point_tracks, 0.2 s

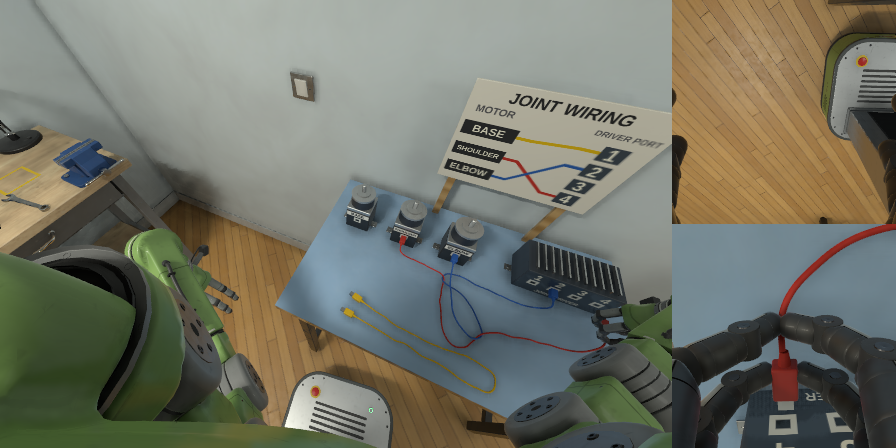R 700 283 657, -2 58 81, -90 -36 24, 0, tips 18 -8 145, 18 5 143, -18 14 146, -18 -14 146. L -357 200 704, 0 59 81, 96 21 -16, 126, tips 18 74 147, 18 -74 147, -18 -74 147, -18 74 147. Base. Camera 772, 0 -59 -81
0: (654.4, 319.8, 0.559)
1: (610.7, 334.2, 0.654)
2: (601.7, 330.7, 0.659)
3: (0.018, -0.008, 0.145)
4: (0.018, 0.005, 0.143)
5: (-0.018, 0.014, 0.146)
6: (-0.018, -0.014, 0.146)
10: (185.5, 277.2, 0.607)
11: (229.9, 302.3, 0.692)
12: (183.2, 288.7, 0.716)
13: (0.018, 0.074, 0.147)
14: (0.018, -0.074, 0.147)
15: (-0.018, -0.074, 0.147)
16: (-0.018, 0.074, 0.147)
base: (0.000, 0.000, 0.000)

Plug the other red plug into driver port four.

0: (648.2, 317.3, 0.578)
1: (607.3, 331.6, 0.673)
2: (598.6, 328.4, 0.678)
3: (0.018, 0.014, 0.131)
4: (0.018, -0.023, 0.124)
5: (-0.018, -0.025, 0.122)
6: (-0.018, 0.026, 0.121)
10: (185.5, 277.1, 0.607)
11: (229.8, 302.3, 0.693)
12: (183.1, 288.7, 0.716)
